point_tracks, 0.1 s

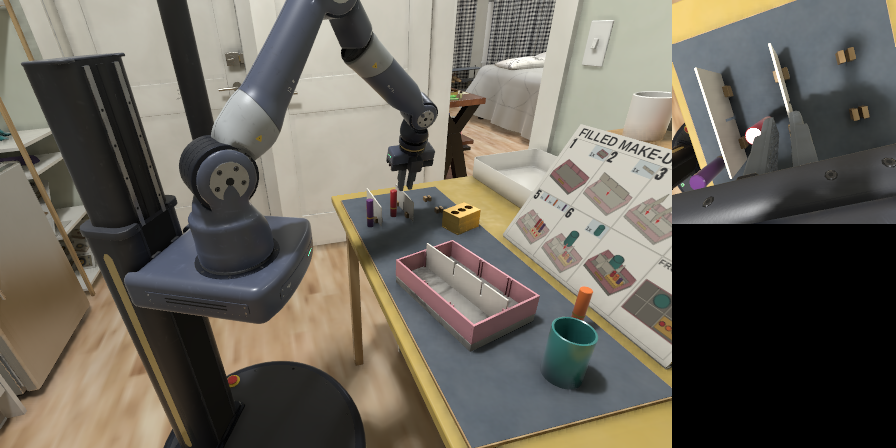R 190 -108 1009, 0 69 73, 98 -16 15, 15. Base. Camera 1278, -7 -88 -48
0: (410.9, 147.4, 0.922)
1: (398.3, 184.8, 1.006)
2: (410.3, 183.0, 1.012)
base: (0.000, 0.000, 0.000)

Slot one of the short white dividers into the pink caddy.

0: (411.6, 149.1, 0.924)
1: (399.1, 186.3, 1.008)
2: (411.1, 184.6, 1.013)
